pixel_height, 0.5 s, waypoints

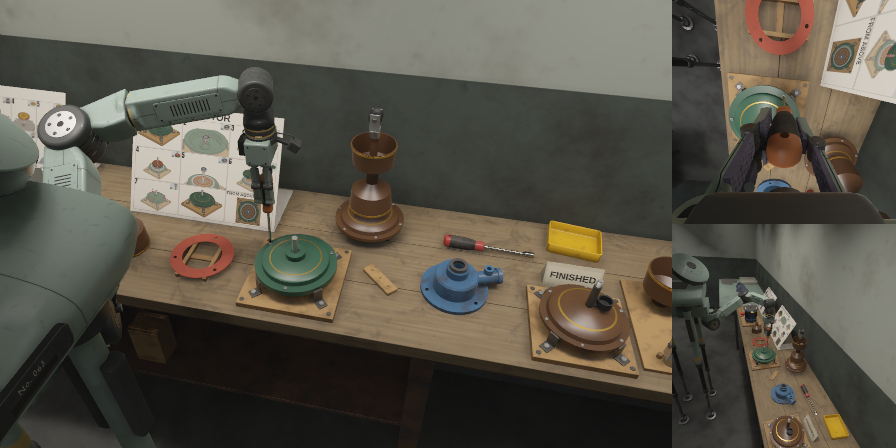R -152 710 944, 0 100 0, 11 0 99, 31. Base. Camera 934, 0 65 76, 100 -1 0

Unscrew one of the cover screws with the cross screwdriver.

R264190222500368500491 B500500500
